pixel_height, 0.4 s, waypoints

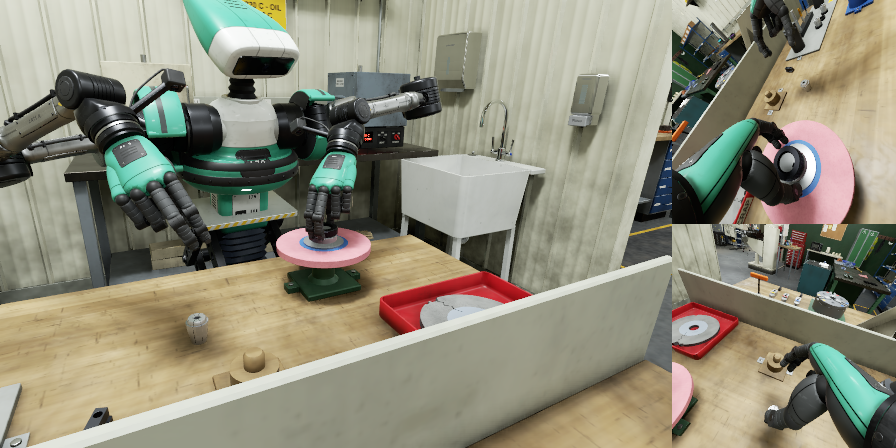R -191 184 510, 38 91 18, 46 -1 -89, 68, tips 15 5 125, 23 88 126, 6 88 125, -10 40 66, -22 39 59. L -17 246 702, 0 100 1, 29 -1 96, 62, tips 15 -8 124, 24 -85 125, 6 -85 125, -10 -40 66, -22 -39 59. Base. Camera 365, 1 33 95, 100 -2 0

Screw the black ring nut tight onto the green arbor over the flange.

R191227181500500500499t500500500i500500500m500500500r500500499l500500500 L323225120500409500501t500501500i500500500m499501500r500500500l500500500 B500500500
